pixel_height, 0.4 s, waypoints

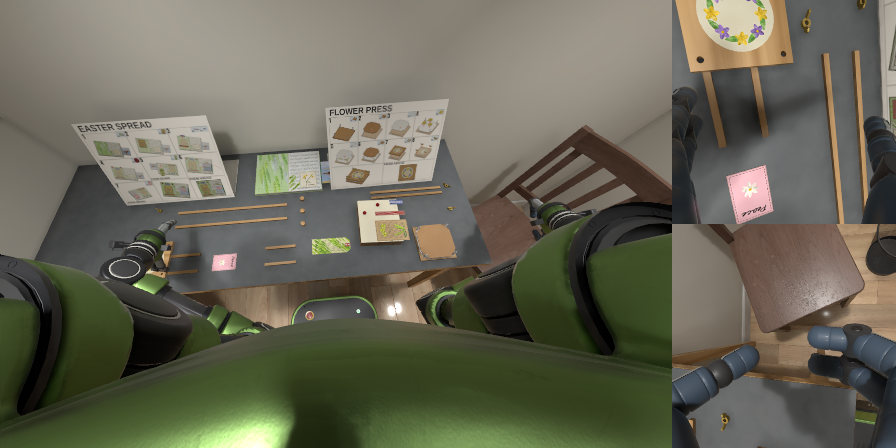R 625 640 290, 39 88 27, 21 20 -96, 34, tips 0 -26 130, 12 25 130, -12 24 130. L -528 664 226, -34 89 31, 14 -28 95, 126, tips 0 75 145, 12 -74 147, -12 -74 147. Base. Camera 781, 0 91 41, 100 0 0

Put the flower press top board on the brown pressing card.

R534223141t500500500i500499500m500500500 L139259099499480504500t500500500i500501500m500501500 B500500500
